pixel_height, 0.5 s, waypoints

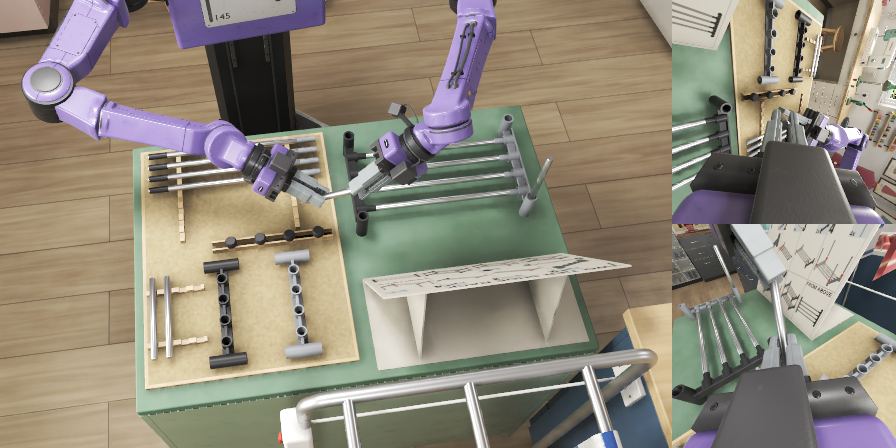R -23 1207 711, 88 34 -34, -34 -7 -94, 11. L 52 1143 690, -70 67 -24, -69 -73 0, 11. Base. Camera 1357, 1 88 47, 100 -1 0

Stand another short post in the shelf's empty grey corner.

R319195150500500500489 L359187216500500500489 B500500500
